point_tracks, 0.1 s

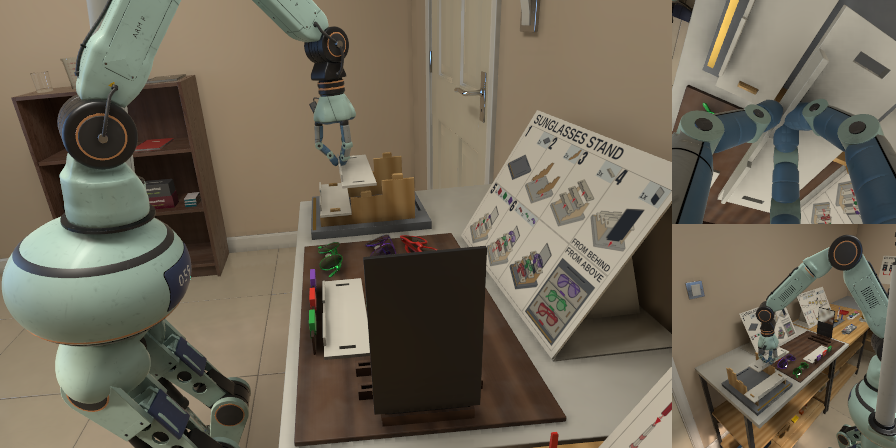R 9 -151 1125, 12 93 36, 99 -12 -1, 0, tips 0 -9 146, 5 4 145, -4 4 146. Base. Camera 473, -9 -91 -40
0: (332.7, 106.5, 1.082)
1: (334.6, 159.0, 1.125)
2: (343.1, 158.0, 1.125)
3: (0.000, -0.009, 0.146)
4: (0.005, 0.004, 0.145)
5: (-0.004, 0.004, 0.146)
base: (0.000, 0.000, 0.000)

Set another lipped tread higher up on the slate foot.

0: (336.8, 110.5, 1.136)
1: (330.1, 161.6, 1.180)
2: (354.9, 158.5, 1.179)
3: (0.000, 0.021, 0.124)
4: (-0.028, -0.016, 0.111)
5: (0.029, -0.016, 0.111)
